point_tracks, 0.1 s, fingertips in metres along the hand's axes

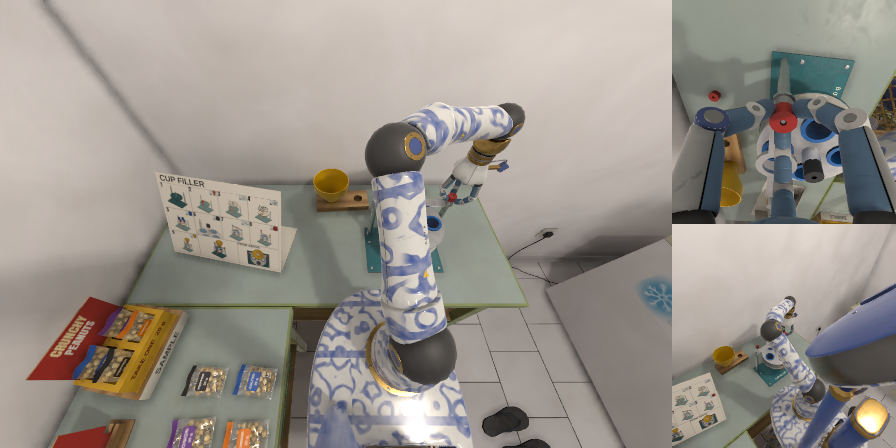R 367 -86 704, -2 56 83, -41 75 -52, 21, tips 0 -18 146, 15 9 146, -17 8 146. Base. Camera 758, 0 -57 -82
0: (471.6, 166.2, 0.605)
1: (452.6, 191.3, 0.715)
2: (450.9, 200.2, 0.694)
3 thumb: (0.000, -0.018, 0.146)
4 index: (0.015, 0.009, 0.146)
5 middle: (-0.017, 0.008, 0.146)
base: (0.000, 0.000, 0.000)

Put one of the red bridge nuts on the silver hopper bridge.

0: (471.2, 167.0, 0.608)
1: (453.0, 193.7, 0.713)
2: (450.2, 198.9, 0.701)
3 thumb: (0.000, -0.017, 0.146)
4 index: (0.014, 0.008, 0.145)
5 middle: (-0.015, 0.007, 0.145)
